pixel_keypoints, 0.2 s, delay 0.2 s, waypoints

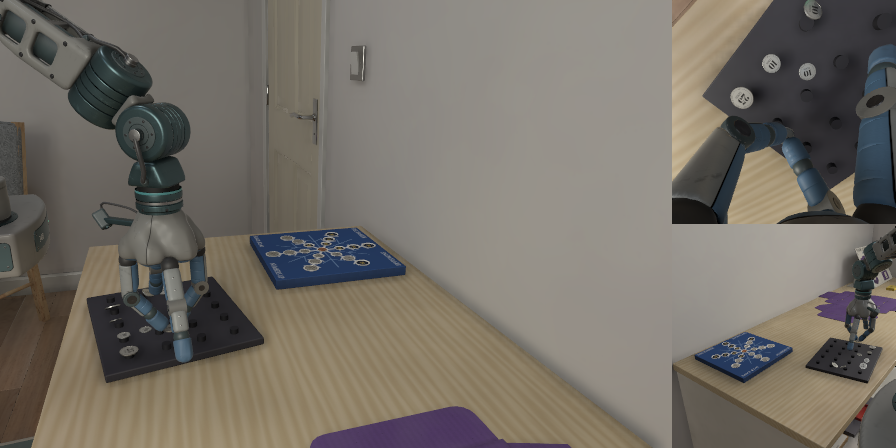R -238 132 723, -3 96 29, 89 -11 45, 1, tips 0 -9 157, 106 0 152, 0 11 158, -107 0 151. Base. Camera 403, 3 -96 -29

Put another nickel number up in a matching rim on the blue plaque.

R368486599366597596376594593t500509495i503500498m500487492r508500504 B500500500
